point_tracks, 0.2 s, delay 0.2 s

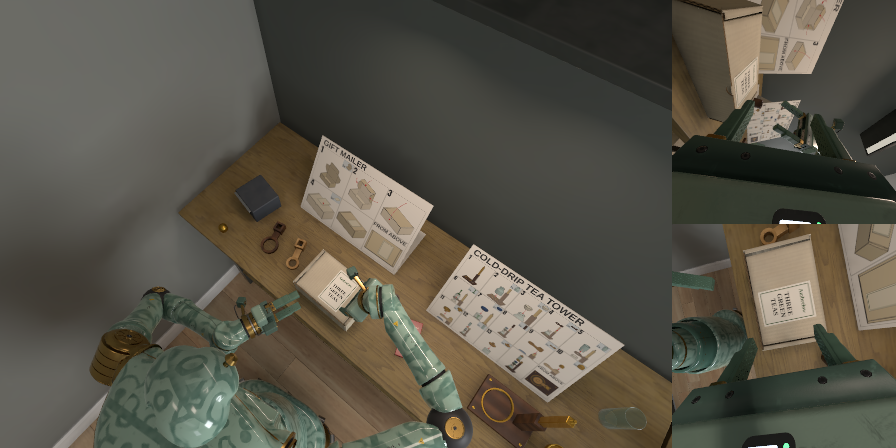R 49 211 1129, -28 14 95, 64 -71 30, 80. L -116 220 1134, 86 -42 29, 3 -52 -85, 80. Base. Camera 1280, -3 -45 -89
0: (367.8, 299.1, 1.015)
1: (341.3, 311.1, 1.114)
2: (363.4, 284.1, 1.143)
10: (255.5, 321.2, 1.099)
11: (293.2, 294.0, 1.091)
12: (295.1, 306.4, 1.176)
base: (0.000, 0.000, 0.000)

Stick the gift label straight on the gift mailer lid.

done
